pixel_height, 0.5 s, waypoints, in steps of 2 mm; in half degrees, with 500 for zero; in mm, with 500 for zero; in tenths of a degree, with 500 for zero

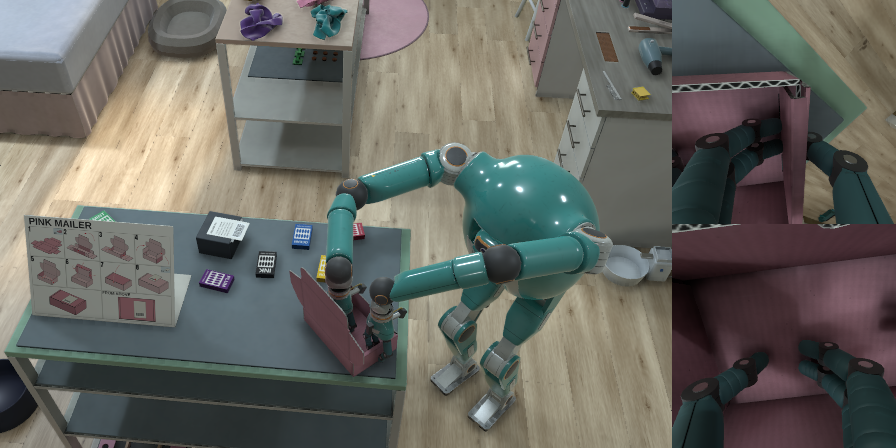R 15 1597 1109, 2 100 -2, 54 -3 -84, 30, tips 0 -24 145, 12 23 146, -12 22 146. L 120 1594 1012, -1 99 -15, 52 -12 -84, 6, tips 0 15 148, 12 -9 142, -12 -7 142. Base. Camera 2467, 0 73 68, 100 0 0

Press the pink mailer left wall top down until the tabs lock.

R336327429500495500501t500500500i500500500m500500500 L379342463501499501529t500511498i500483503m500482503 B500500500
